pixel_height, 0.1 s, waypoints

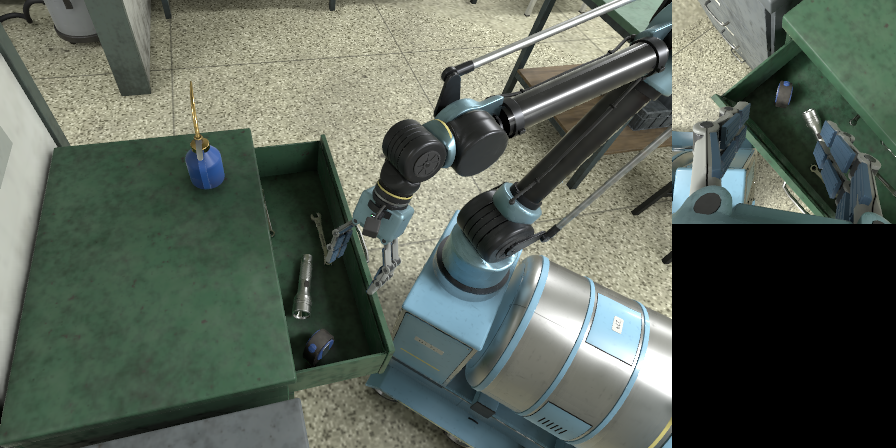R 92 695 413, -26 91 -31, -76 0 65, 87. Camera 945, 6 80 59, 100 -8 0

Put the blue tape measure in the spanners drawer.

R356266252500500500520
